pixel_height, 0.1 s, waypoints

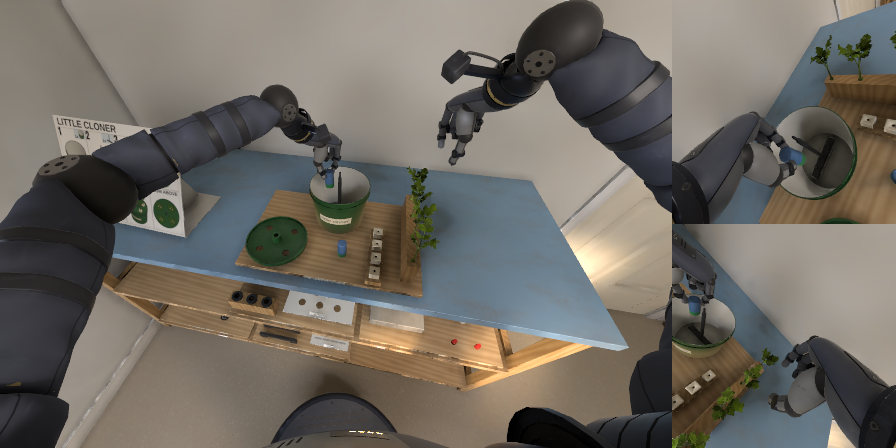R 229 257 438, 0 100 0, -7 0 100, 29, tips 15 16 124, 15 77 125, 6 44 74, -10 40 66, -21 39 60. L -19 375 528, 2 100 1, -70 2 -71, 8, tips 16 -30 124, 15 -60 125, 7 -45 63, -10 -43 56, -22 -42 51. Camera 562, 0 74 67, 100 0 0

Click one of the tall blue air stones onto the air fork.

R447149305500501501501t500500500i500500500m500500501r500500500l500500500 L328188127501513500492t502482494i503518493m500500500r500501500l501500500
